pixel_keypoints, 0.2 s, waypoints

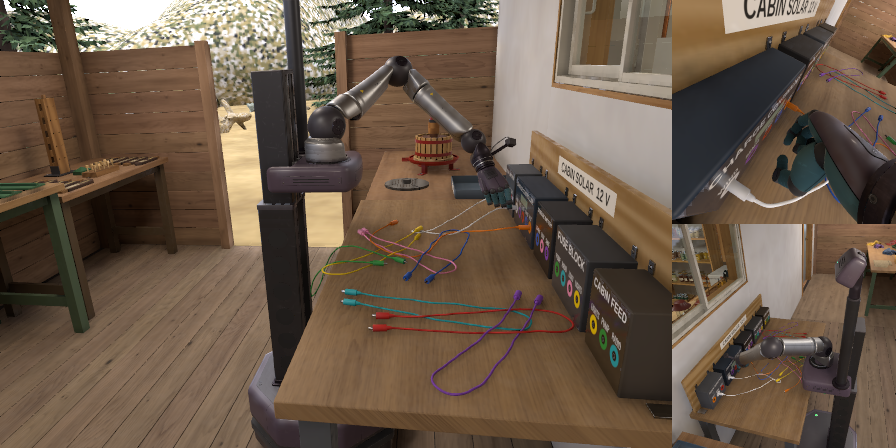R 521 -47 1441, 37 88 29, -3 32 -95, 7, tips 17 31 106, 18 63 108, 6 44 72, -10 41 63, -22 39 57. Base. Camera 1309, -5 -95 -32

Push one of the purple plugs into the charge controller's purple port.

R660434440667486450673492443t500500500i500500500m500499501r500500502l500500501 B500500500
